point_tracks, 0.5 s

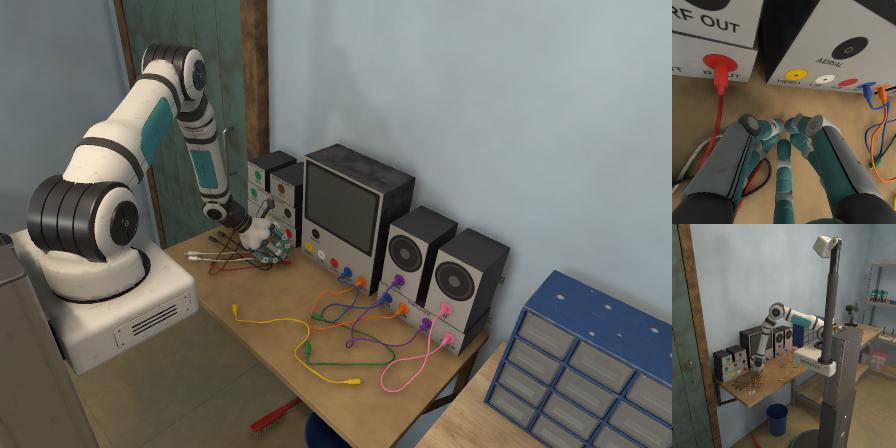R -165 87 1316, 61 56 56, -1 71 -70, 15, tips 0 -15 146, 15 -5 147, 9 12 147, -9 13 147, -15 -5 147. Base. Camera 853, 7 -83 -55
0: (251.9, 229.9, 1.249)
1: (281.1, 247.4, 1.328)
2: (279.9, 256.1, 1.304)
3: (0.000, -0.015, 0.146)
4: (0.015, -0.005, 0.147)
5: (0.009, 0.012, 0.147)
6: (-0.009, 0.013, 0.147)
7: (-0.015, -0.005, 0.147)
base: (0.000, 0.000, 0.000)

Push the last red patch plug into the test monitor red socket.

0: (256.3, 234.2, 1.261)
1: (284.9, 251.2, 1.341)
2: (283.9, 259.9, 1.316)
3: (0.000, -0.016, 0.147)
5: (0.009, 0.013, 0.147)
